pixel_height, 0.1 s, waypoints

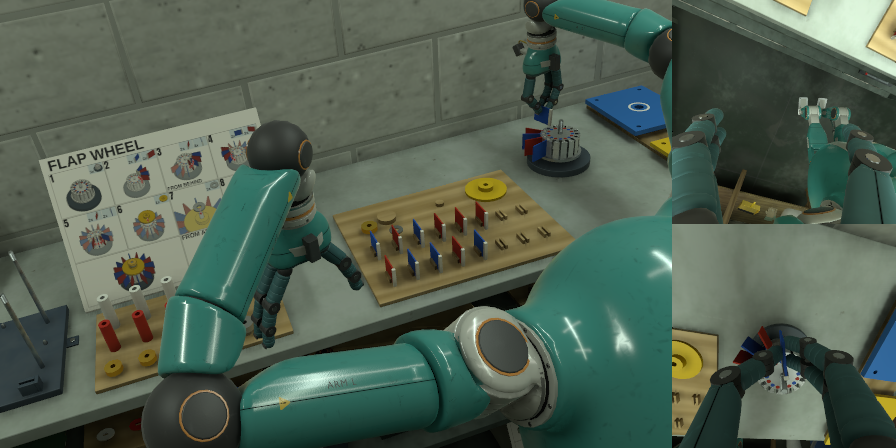R 378 659 1322, 6 100 4, 86 -7 51, 0, tips 0 -8 145, 12 7 146, -12 7 146. L -108 569 634, 0 100 0, 82 0 58, 126, tips 0 75 145, 12 -74 147, -12 -74 147. Base. Camera 777, -7 57 82, 99 13 0

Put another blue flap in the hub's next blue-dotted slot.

R540105118499500500500t500509495i500491496m500492497 L310305208 B500500500
